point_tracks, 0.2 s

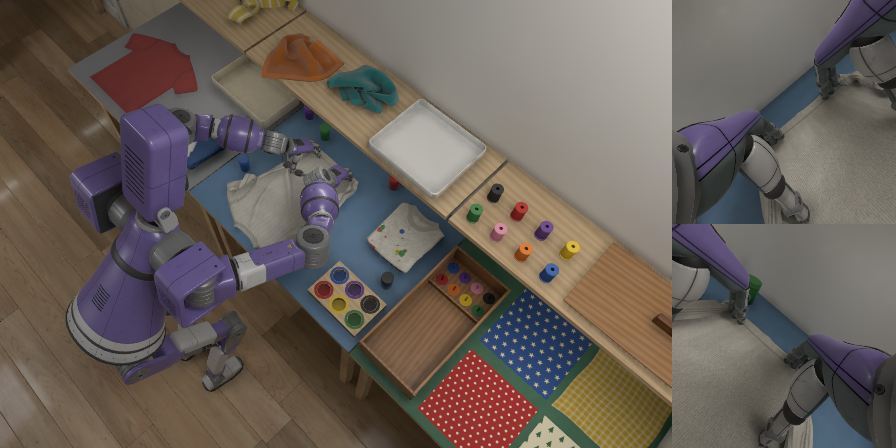R -5 -133 1901, 1 45 89, 60 -72 35, 96, tips 15 -12 123, 21 103 125, 4 102 125, -13 103 122. L -109 -223 1946, 2 45 89, -81 53 -25, 96, tips 16 12 123, 21 -103 125, 4 -103 126, -12 -106 121. Base. Camera 2353, 1 -47 -88
0: (333.1, 166.8, 1.793)
1: (323.7, 196.8, 1.880)
2: (343.3, 173.9, 1.921)
3: (0.015, -0.012, 0.123)
4: (0.021, 0.103, 0.125)
5: (0.004, 0.102, 0.125)
6: (-0.013, 0.103, 0.122)
10: (302.2, 141.9, 1.839)
11: (291.3, 169.4, 1.932)
12: (317.9, 153.3, 1.960)
13: (0.016, 0.012, 0.123)
14: (0.021, -0.103, 0.125)
15: (0.004, -0.103, 0.126)
16: (-0.012, -0.106, 0.121)
base: (0.000, 0.000, 0.000)

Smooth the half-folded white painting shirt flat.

0: (333.5, 166.3, 1.794)
1: (324.1, 196.2, 1.882)
2: (343.7, 173.3, 1.922)
3: (0.015, -0.012, 0.122)
4: (0.021, 0.105, 0.125)
5: (0.004, 0.105, 0.125)
6: (-0.013, 0.106, 0.122)
10: (303.0, 141.5, 1.840)
11: (292.1, 169.0, 1.933)
12: (318.7, 152.9, 1.961)
14: (0.021, -0.105, 0.125)
15: (0.004, -0.106, 0.125)
